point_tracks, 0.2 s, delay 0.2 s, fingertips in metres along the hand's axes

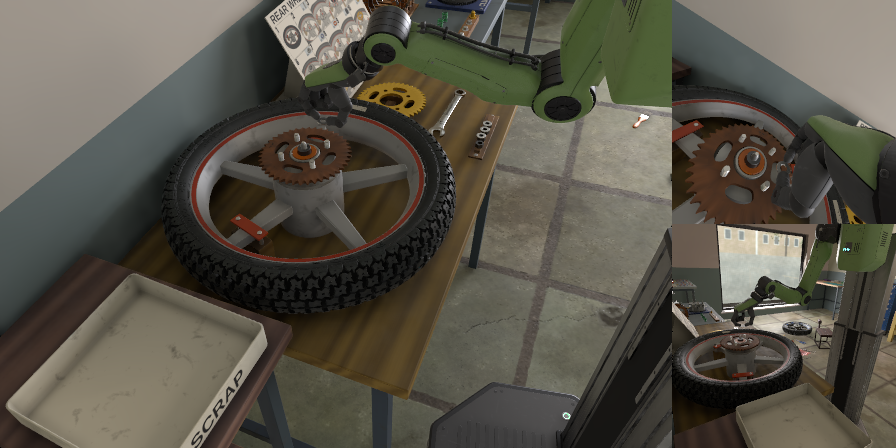R -22 -186 1008, -3 70 71, -82 -42 38, 6, tips 17 31 106, 18 62 108, 6 44 67, -10 42 60. Base. Camera 777, -6 -71 -70
0: (324.1, 62.3, 0.923)
1: (328.9, 124.2, 1.003)
2: (317.1, 119.2, 1.013)
3 thumb: (0.017, 0.031, 0.106)
4 index: (0.018, 0.062, 0.108)
5 middle: (0.006, 0.044, 0.067)
6 ring: (-0.010, 0.042, 0.060)
base: (0.000, 0.000, 0.000)

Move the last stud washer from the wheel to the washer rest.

0: (374.4, 58.0, 0.958)
1: (374.1, 115.7, 1.044)
2: (364.4, 110.7, 1.054)
3 thumb: (0.017, 0.033, 0.105)
4 index: (0.018, 0.059, 0.107)
6 ring: (-0.010, 0.042, 0.059)
